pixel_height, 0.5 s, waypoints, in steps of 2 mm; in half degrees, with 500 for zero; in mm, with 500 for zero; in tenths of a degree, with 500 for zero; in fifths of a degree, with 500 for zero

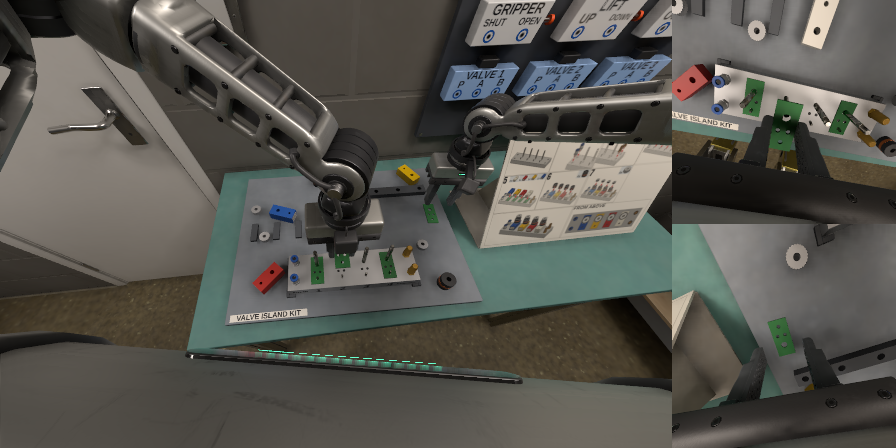R 251 425 345, -1 100 -1, -100 0 4, 44. L 10 380 187, 0 100 0, 100 0 9, 27. Base. Head 4 57. Camera 1329, 0 84 54, 100 0 0

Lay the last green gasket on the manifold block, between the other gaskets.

R436202440501500499500 L341249474500500500473 B500500500
